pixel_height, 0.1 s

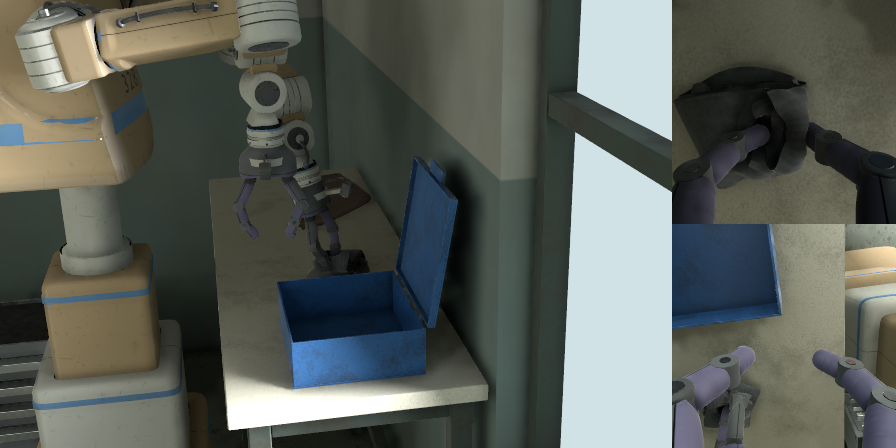R -128 533 1452, 0 100 0, -100 0 2, 44, tips 0 -31 146, 0 30 146. L -38 650 1608, 24 97 -8, -36 1 -93, 22, tips 0 20 146, 0 -19 147. Base. Camera 700, -1 34 94, 100 4 0

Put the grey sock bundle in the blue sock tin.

R271229167500500500499t500500500i500500500 L328251060500500500506t500504500i500495500 B500500500
